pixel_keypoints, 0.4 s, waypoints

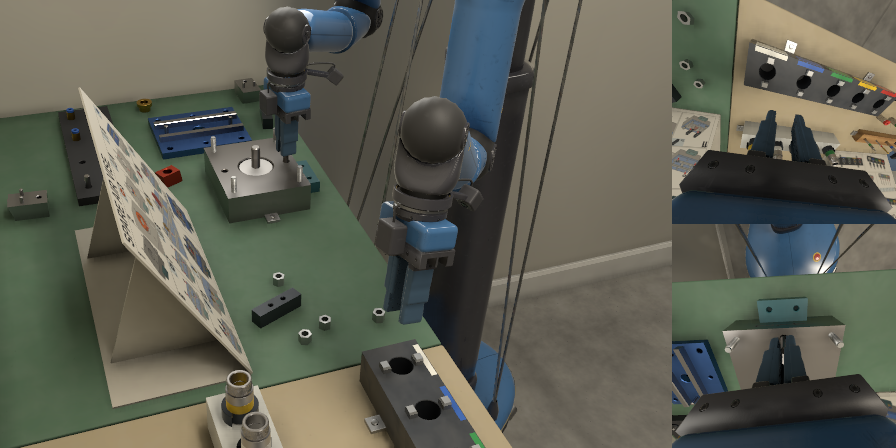R -91 -142 1526, -4 82 58, 47 52 -71, 9. L 82 101 1023, -13 93 35, 49 36 -79, 24. Base. Camera 1711, 4 -82 -58

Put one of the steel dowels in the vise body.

R450300504447385502452393506 L582485500575633502557611498 B500500500
